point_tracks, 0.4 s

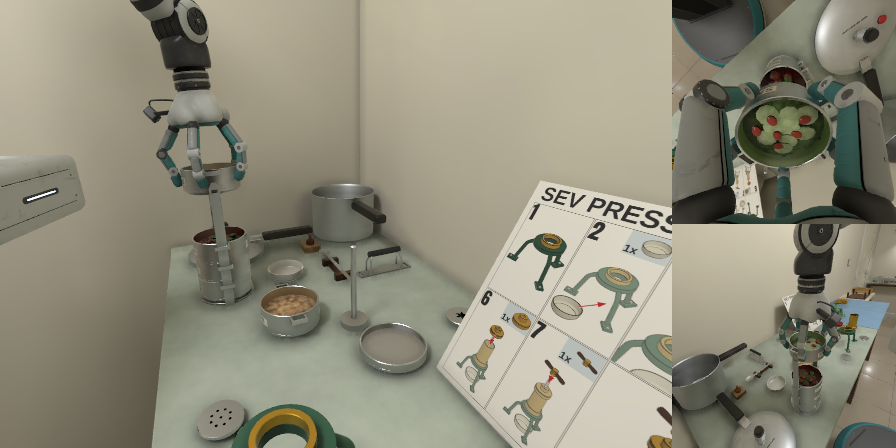R -236 -94 666, 9 95 31, 92 -20 34, 97, tips 0 -58 147, 54 -18 147, 33 45 146, -33 45 147, -53 -18 146. Base. Camera 373, -2 -95 -33
0: (196.4, 107.0, 0.629)
1: (177.1, 178.5, 0.646)
2: (241.2, 168.8, 0.686)
3: (0.000, -0.058, 0.147)
4: (0.054, -0.018, 0.147)
5: (0.033, 0.045, 0.146)
6: (-0.033, 0.045, 0.147)
7: (-0.053, -0.018, 0.146)
base: (0.000, 0.000, 0.000)

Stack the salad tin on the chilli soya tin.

0: (197.2, 113.5, 0.630)
1: (182.2, 184.0, 0.650)
2: (238.1, 175.4, 0.685)
3: (0.000, -0.043, 0.145)
4: (0.028, -0.007, 0.141)
5: (0.017, 0.024, 0.140)
6: (-0.016, 0.023, 0.141)
7: (-0.027, -0.008, 0.140)
